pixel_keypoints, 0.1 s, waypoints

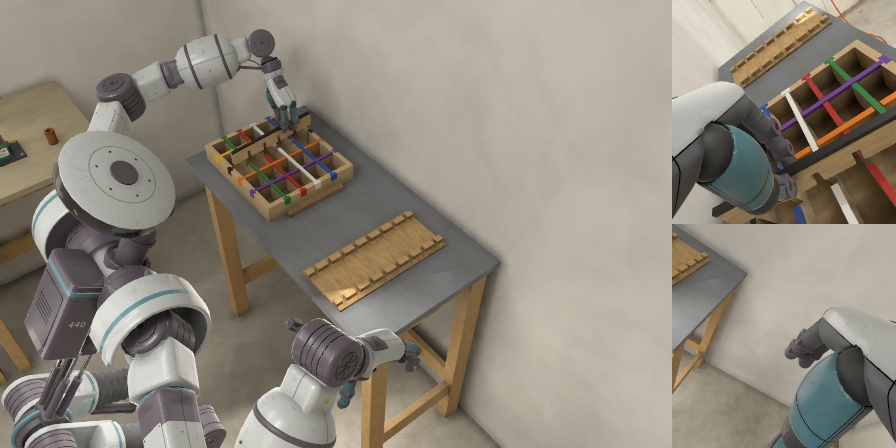R 72 288 1209, 2 70 72, 81 -43 40, 119, tips 21 -14 152, 30 130 154, 6 130 155. L -161 -311 2031, 5 69 72, -59 -57 57, 3, tips 21 -47 153, 33 -70 155, 8 -70 154. Base. Camera 1366, -2 -70 -72

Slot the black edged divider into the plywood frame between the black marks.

R539675500t500500500i500500500 L444307507446355503448358506t503471488i498516493m500513493 B500500500
